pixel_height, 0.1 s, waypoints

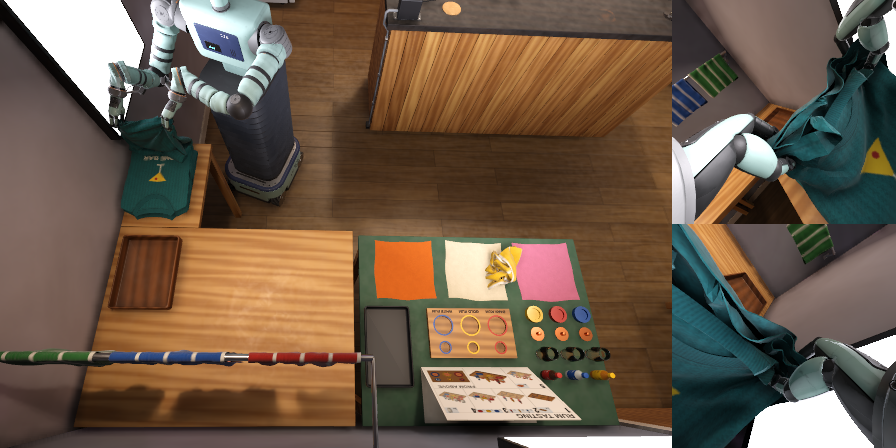R -816 1251 914, -24 96 -16, -18 -21 -96, 0, tips 20 37 102, 13 52 105, 3 48 104. L -621 1253 916, -25 96 -15, 26 21 94, 4, tips 9 -34 103, 18 -49 105, 2 -51 105. Base. Camera 1495, 4 93 37, 100 -4 0

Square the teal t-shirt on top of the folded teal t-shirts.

R116118268500501500499t498523487i503478490m501494495 L167119265500500500496t507473486i499519491m501511495 B500499500
